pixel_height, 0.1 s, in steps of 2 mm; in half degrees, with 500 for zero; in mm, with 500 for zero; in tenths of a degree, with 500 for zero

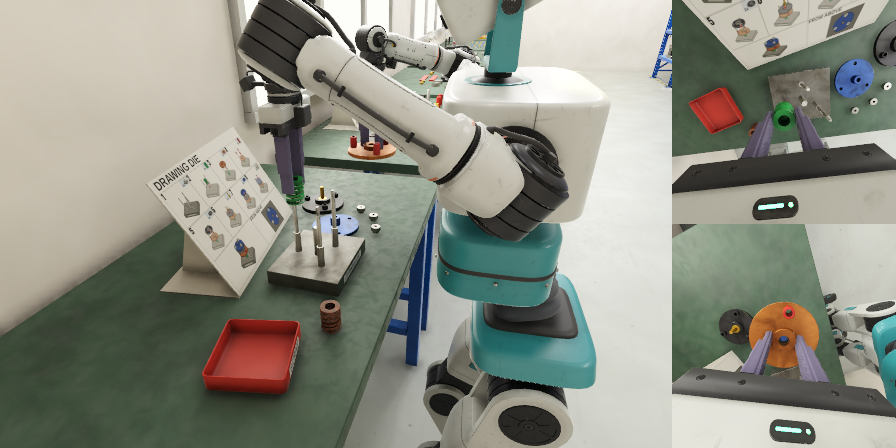R 82 334 1088, 0 100 0, 63 0 -77, 44. L -102 319 788, 0 100 -1, 36 0 93, 39. Base. Camera 1394, -2 47 88, 100 5 0

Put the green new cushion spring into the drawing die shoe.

R371141532500500500490 L306176539501500500461 B500500500
